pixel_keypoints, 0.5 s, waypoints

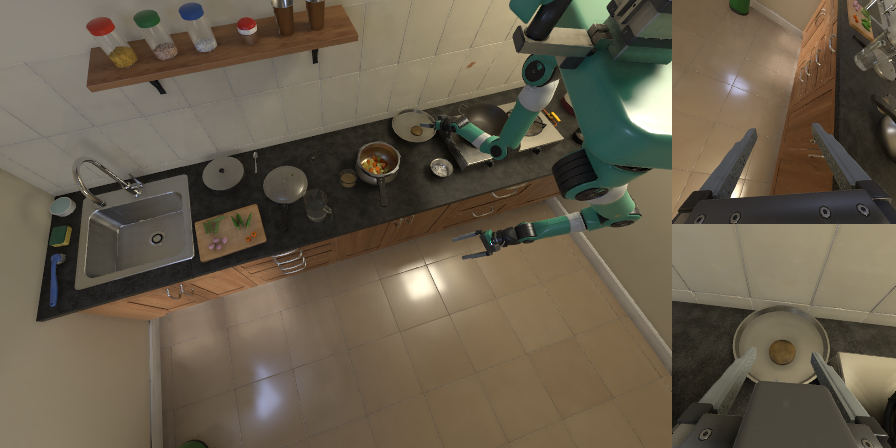R 504 -546 1411, -25 -39 89, 94 -30 14, 80. L 536 105 1127, -65 30 70, -51 -85 -11, 80. Base. Camera 1389, 0 -41 -91

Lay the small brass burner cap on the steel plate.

done
